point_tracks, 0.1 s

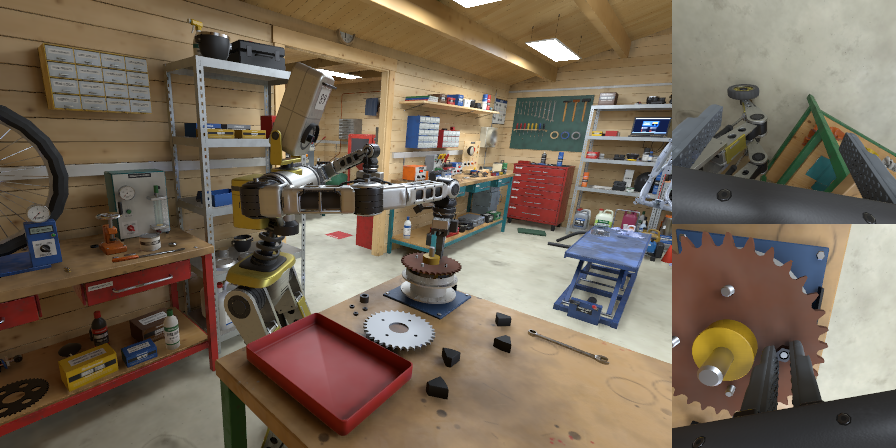R 327 93 1109, -3 97 26, 42 -22 88, 12. L 144 -110 1550, -3 97 26, 89 14 -43, 110. Base. Camera 500, 3 -97 -26
0: (442.3, 215.5, 1.078)
1: (437.4, 253.9, 1.095)
2: (439.1, 250.9, 1.123)
10: (369.2, 170.8, 1.519)
11: (381.6, 199.7, 1.522)
12: (354.2, 196.4, 1.577)
base: (0.000, 0.000, 0.000)

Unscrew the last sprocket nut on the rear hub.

0: (442.4, 215.6, 1.078)
1: (439.3, 253.5, 1.099)
2: (437.4, 251.3, 1.118)
10: (369.1, 170.8, 1.519)
11: (381.5, 199.8, 1.522)
12: (354.1, 196.5, 1.577)
